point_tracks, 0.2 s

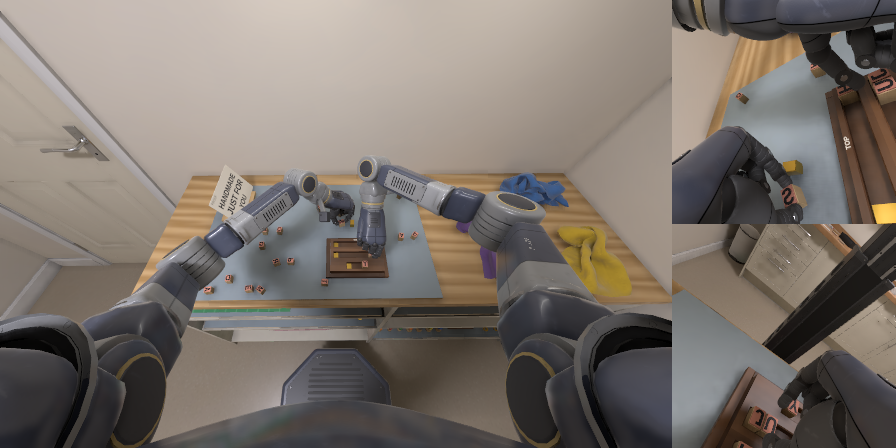R 112 75 670, -1 62 79, -1 79 -62, 17, tips 16 25 124, 15 67 125, 7 45 64, -10 41 57, -22 41 51. L 20 -10 760, 0 58 82, -93 30 -21, 7, tips 15 -30 124, 16 -61 125, 6 -44 72, -10 -40 64, -21 -39 57. Base. Head 0 54. Camera 663, 0 -58 -82
0: (378.8, 223.2, 0.576)
1: (371.8, 242.8, 0.682)
2: (373.0, 253.3, 0.659)
3: (0.016, 0.025, 0.124)
4: (0.015, 0.067, 0.125)
5: (0.007, 0.045, 0.064)
6: (-0.010, 0.041, 0.057)
7: (-0.022, 0.041, 0.051)
10: (341.9, 196.0, 0.662)
11: (337.2, 221.1, 0.757)
12: (344.6, 218.7, 0.763)
13: (0.015, -0.030, 0.124)
14: (0.016, -0.061, 0.125)
15: (0.006, -0.044, 0.072)
16: (-0.010, -0.040, 0.064)
17: (-0.021, -0.039, 0.057)
base: (0.000, 0.000, 0.000)
head: (-0.001, 0.951)

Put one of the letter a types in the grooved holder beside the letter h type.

0: (387.0, 216.1, 0.574)
1: (378.4, 236.3, 0.681)
2: (379.6, 246.8, 0.658)
3: (0.016, 0.024, 0.124)
4: (0.015, 0.069, 0.125)
5: (0.006, 0.044, 0.072)
6: (-0.010, 0.041, 0.062)
7: (-0.021, 0.040, 0.055)
10: (343.2, 191.3, 0.637)
11: (339.4, 217.8, 0.732)
12: (344.7, 215.5, 0.738)
13: (0.016, -0.041, 0.121)
14: (0.017, -0.052, 0.122)
15: (0.006, -0.044, 0.069)
16: (-0.010, -0.040, 0.061)
17: (-0.021, -0.039, 0.056)
head: (-0.002, 0.950)
